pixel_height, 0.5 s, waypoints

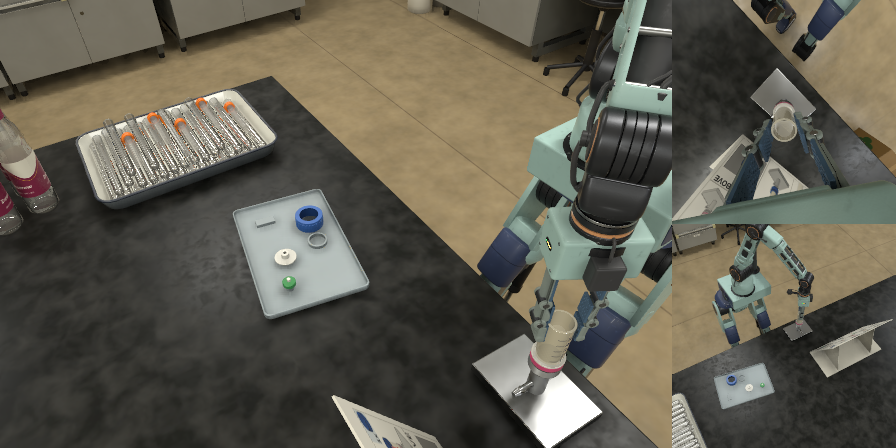R 262 584 407, 0 100 -1, 100 0 -1, 37. Base. Camera 763, -4 69 72, 100 5 0

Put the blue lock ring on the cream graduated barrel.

R561319189500500500514 B500500500
